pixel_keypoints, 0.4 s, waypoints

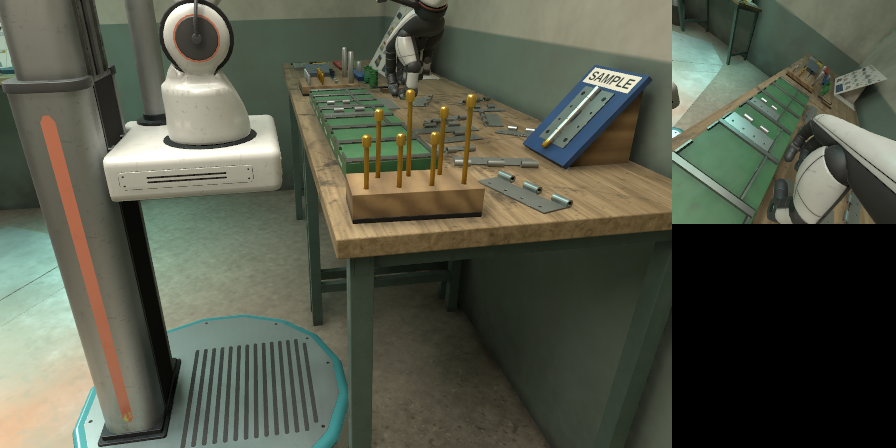R 144 -280 1077, -2 93 36, -20 -35 91, 19, tips 24 38 154, 24 95 156, 9 62 106, -14 57 93, -31 55 85. Base. Camera 1118, -2 -90 -43

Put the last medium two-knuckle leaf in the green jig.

R632262463629351476622346469t500500500i500500500m500500499r500500499l500500500 B500500500
